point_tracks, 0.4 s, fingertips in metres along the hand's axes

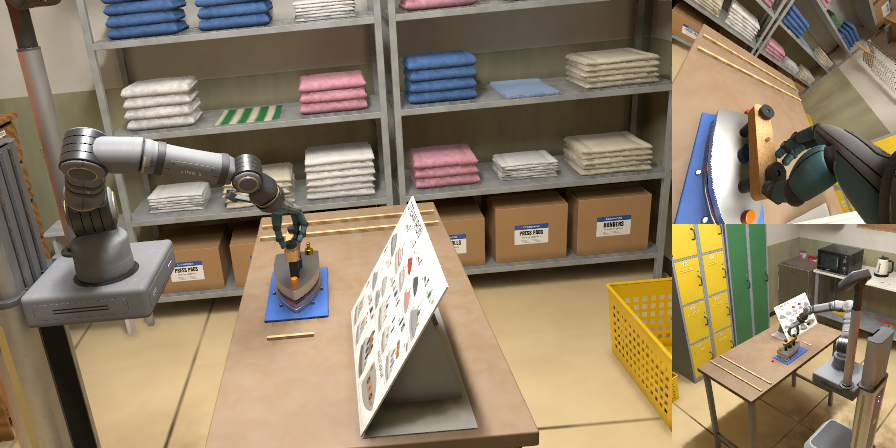R -103 37 1513, 9 93 35, 68 -31 67, 31, tips 13 18 104, 20 61 105, 6 61 105. Base. Camera 728, -9 -93 -36
0: (283.2, 188.9, 1.471)
1: (281.3, 243.0, 1.496)
2: (297.5, 235.6, 1.530)
3 thumb: (0.013, 0.018, 0.104)
4 index: (0.020, 0.061, 0.105)
5 middle: (0.006, 0.061, 0.105)
base: (0.000, 0.000, 0.000)

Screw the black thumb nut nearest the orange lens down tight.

0: (283.3, 189.8, 1.468)
1: (292.4, 243.9, 1.489)
2: (287.1, 236.2, 1.534)
